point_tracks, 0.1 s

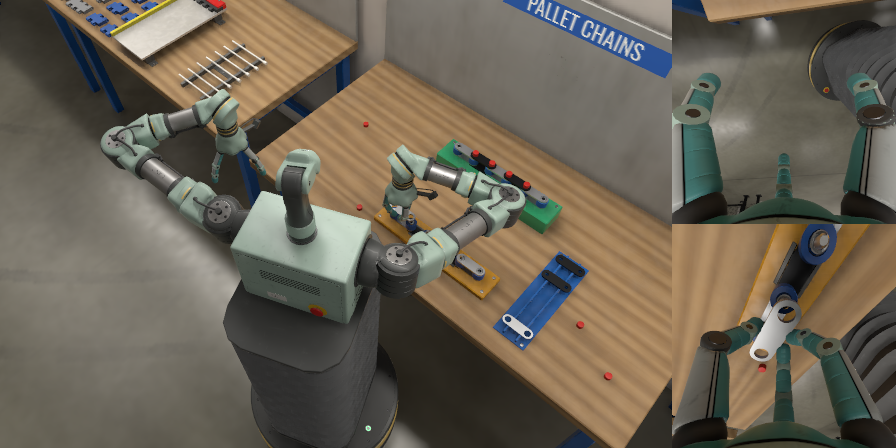R 192 -32 1690, 4 56 83, -69 61 -38, 24, tips 0 -35 151, 8 6 147, -13 7 148. L -295 -178 1689, 4 56 83, 94 27 -23, 142, tips 0 82 147, 71 -41 147, -71 -41 147. Base. Camera 2294, -4 -56 -83
0: (400.9, 188.2, 1.590)
1: (403.4, 208.1, 1.698)
2: (393.8, 217.0, 1.681)
3: (0.000, -0.035, 0.151)
4: (0.008, 0.006, 0.147)
5: (-0.013, 0.007, 0.148)
10: (229.2, 136.4, 1.590)
11: (261.4, 170.5, 1.670)
12: (213.2, 157.4, 1.707)
13: (0.000, 0.082, 0.147)
14: (0.071, -0.041, 0.147)
15: (-0.071, -0.041, 0.147)
base: (0.000, 0.000, 0.000)

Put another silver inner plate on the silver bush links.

0: (401.3, 188.3, 1.590)
1: (402.2, 209.6, 1.694)
2: (395.9, 215.5, 1.683)
3: (0.000, -0.030, 0.150)
4: (0.007, 0.000, 0.146)
5: (-0.014, 0.005, 0.148)
10: (229.3, 136.4, 1.590)
11: (261.4, 170.5, 1.670)
12: (213.2, 157.4, 1.707)
